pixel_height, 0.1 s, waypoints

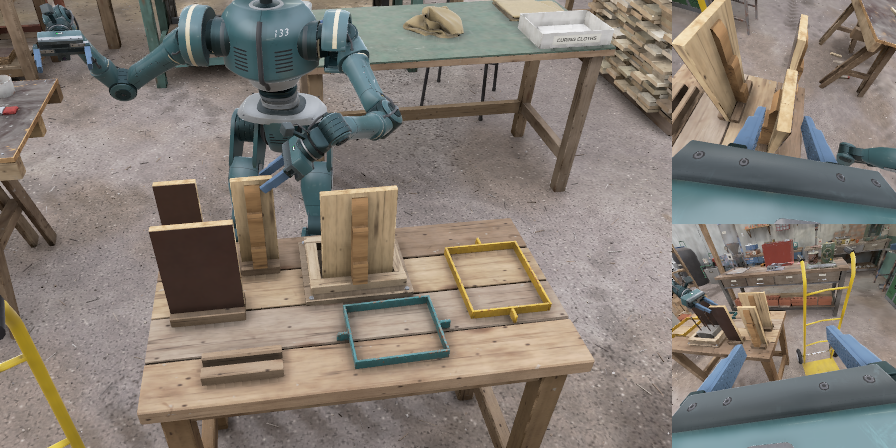R -719 634 1473, 34 28 -90, -92 -10 -38, 110. L -174 792 1163, -80 59 -11, -13 1 99, 50. Base. Camera 1063, -1 62 78, 100 1 0

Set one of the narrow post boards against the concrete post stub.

L265179271500500500458 B500500500
